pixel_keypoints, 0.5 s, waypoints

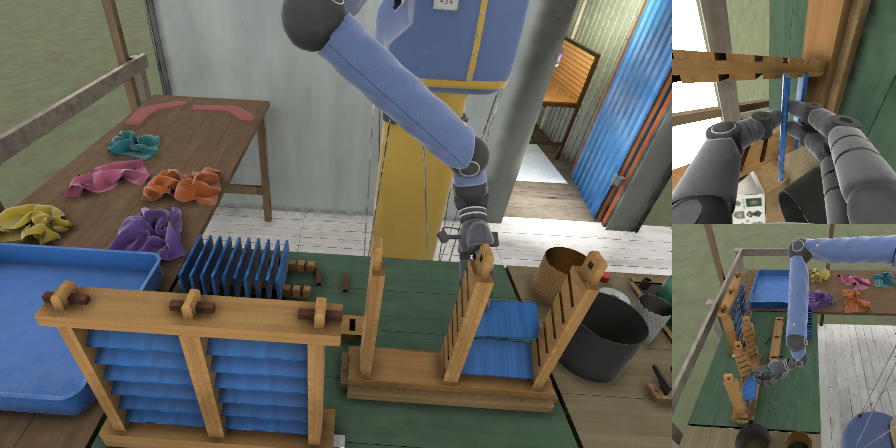R 310 164 869, -1 95 -32, 0 32 95, 2, tips 0 -12 176, 15 12 178, -15 12 178. Base. Camera 1613, 4 -80 -59

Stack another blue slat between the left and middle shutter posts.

R643560484648643487646644480t500520489i500483493m500482492 B500500500
